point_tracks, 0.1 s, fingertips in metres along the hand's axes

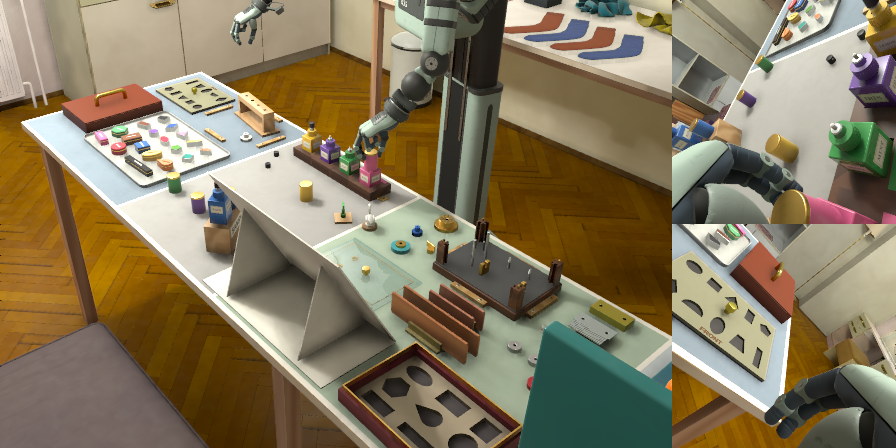R -303 -607 2393, -10 84 54, -93 11 -34, 24, tips 12 21 105, 20 57 106, 5 58 106, -8 34 55. L 86 -171 1763, -1 83 56, 98 -9 15, 25, tips 14 -21 104, 21 -58 105, 5 -59 105, -9 -37 46. Base. Camera 942, 0 -83 -56
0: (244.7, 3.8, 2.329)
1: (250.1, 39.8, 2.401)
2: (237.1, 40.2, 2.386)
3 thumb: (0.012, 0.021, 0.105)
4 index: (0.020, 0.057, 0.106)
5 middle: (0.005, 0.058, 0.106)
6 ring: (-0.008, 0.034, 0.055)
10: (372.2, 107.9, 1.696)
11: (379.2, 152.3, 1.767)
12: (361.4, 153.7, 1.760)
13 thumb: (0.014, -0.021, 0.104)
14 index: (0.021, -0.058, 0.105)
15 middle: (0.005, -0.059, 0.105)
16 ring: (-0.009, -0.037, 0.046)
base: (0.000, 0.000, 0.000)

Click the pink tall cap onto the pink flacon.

0: (244.8, 3.7, 2.329)
1: (250.3, 39.7, 2.401)
2: (237.2, 40.0, 2.386)
5 middle: (0.005, 0.059, 0.106)
10: (372.2, 112.5, 1.703)
11: (376.1, 156.8, 1.773)
12: (364.3, 157.7, 1.768)
13 thumb: (0.016, -0.053, 0.090)
14 index: (0.018, -0.041, 0.100)
15 middle: (0.004, -0.042, 0.099)
